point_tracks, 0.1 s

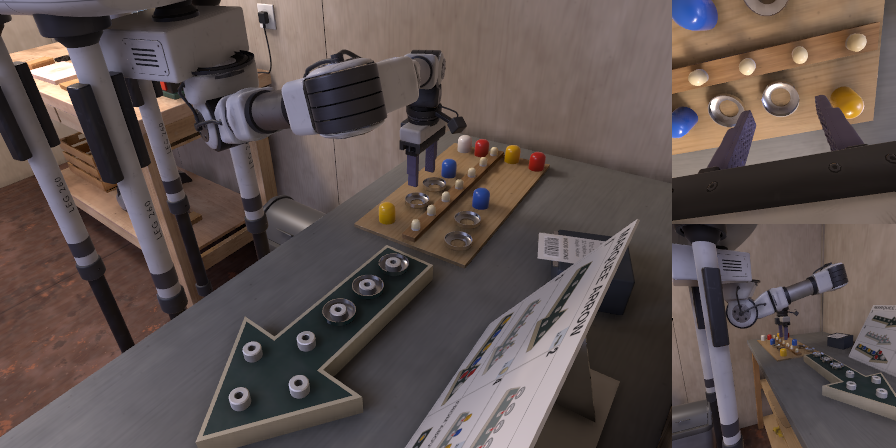R 184 -109 1029, 7 83 56, -60 48 -64, 64. Base. Camera 597, -7 -82 -56
0: (422.5, 119.2, 0.962)
1: (430.1, 164.4, 1.056)
2: (411.1, 180.5, 1.002)
base: (0.000, 0.000, 0.000)

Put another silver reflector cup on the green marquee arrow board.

0: (430.9, 112.1, 1.003)
1: (437.8, 156.0, 1.096)
2: (419.0, 171.0, 1.045)
